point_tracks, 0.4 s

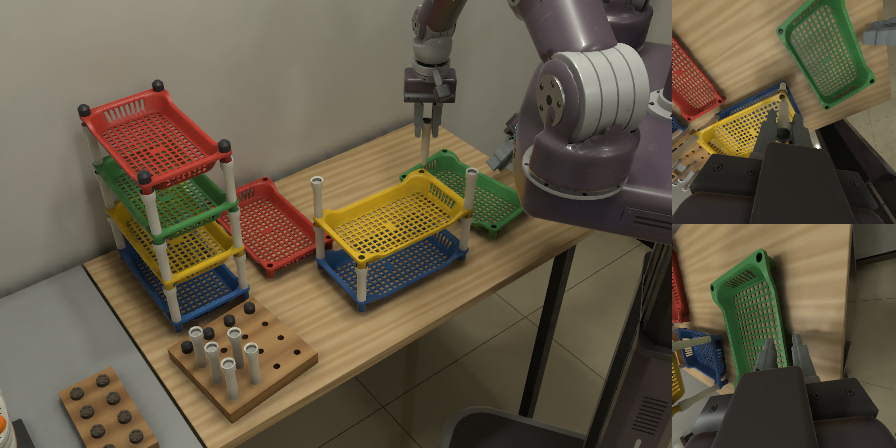R 368 -138 1689, -57 67 47, 63 -2 78, 25. L 177 -187 1452, 2 76 65, 100 2 -5, 22. Base. Camera 1037, -2 -77 -64
0: (533.0, 123.8, 1.632)
1: (491.7, 162.0, 1.671)
2: (500.6, 162.9, 1.706)
10: (429.4, 73.3, 1.373)
11: (436.3, 127.9, 1.451)
12: (414.7, 127.6, 1.453)
base: (0.000, 0.000, 0.000)

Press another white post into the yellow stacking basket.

0: (532.9, 123.8, 1.632)
1: (491.7, 162.0, 1.671)
2: (500.6, 162.9, 1.706)
10: (426.7, 80.4, 1.382)
11: (428.0, 134.3, 1.460)
12: (417.8, 134.1, 1.461)
